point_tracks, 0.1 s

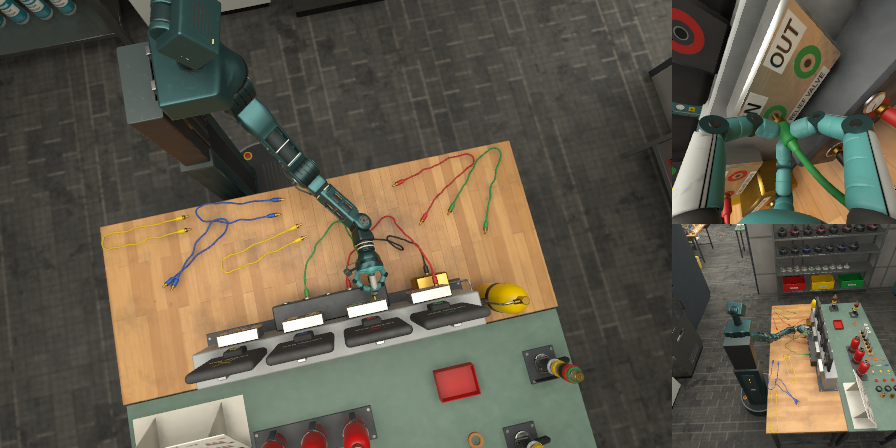R 131 238 1308, 17 93 34, -10 -32 94, 15, tips 0 -14 134, 15 8 134, -15 9 134. Base. Camera 1482, 0 -14 -99
0: (367.5, 260.6, 1.268)
1: (373.5, 293.8, 1.292)
2: (371.5, 288.8, 1.325)
3: (0.000, -0.014, 0.134)
4: (0.015, 0.008, 0.134)
5: (-0.015, 0.009, 0.134)
base: (0.000, 0.000, 0.000)

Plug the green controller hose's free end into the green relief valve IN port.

0: (367.6, 260.2, 1.270)
1: (373.2, 293.1, 1.295)
2: (372.1, 290.5, 1.314)
3: (0.000, -0.010, 0.130)
4: (0.005, 0.002, 0.127)
5: (-0.005, 0.003, 0.127)
